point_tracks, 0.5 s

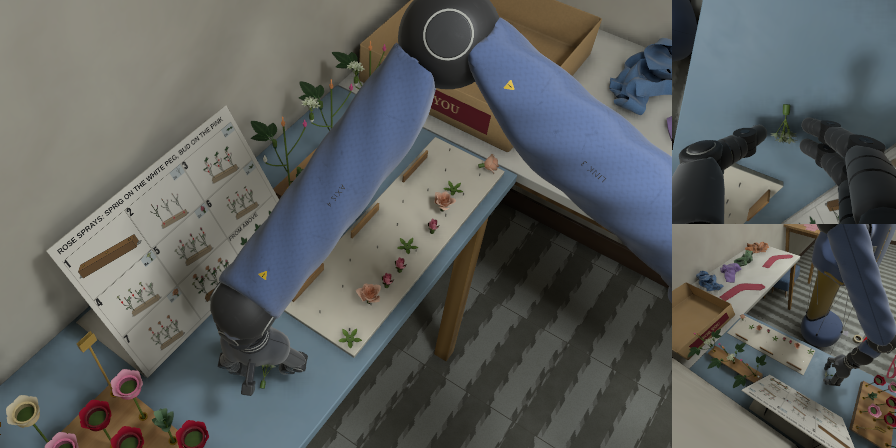R -124 249 1278, 4 43 90, -99 -11 10, 44, tips 0 -34 177, 15 32 178, -15 33 178. Base. Camera 1183, 0 -62 -78
0: (255.4, 344.7, 1.169)
1: (282.7, 365.8, 1.275)
2: (247.4, 360.9, 1.281)
3: (0.000, -0.034, 0.177)
4: (0.015, 0.032, 0.178)
5: (-0.015, 0.033, 0.178)
base: (0.000, 0.000, 0.000)

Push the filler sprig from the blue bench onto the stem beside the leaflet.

0: (255.0, 345.0, 1.169)
1: (277.5, 365.2, 1.275)
2: (252.2, 361.8, 1.280)
3: (0.000, -0.024, 0.177)
4: (0.015, 0.023, 0.178)
5: (-0.015, 0.024, 0.178)
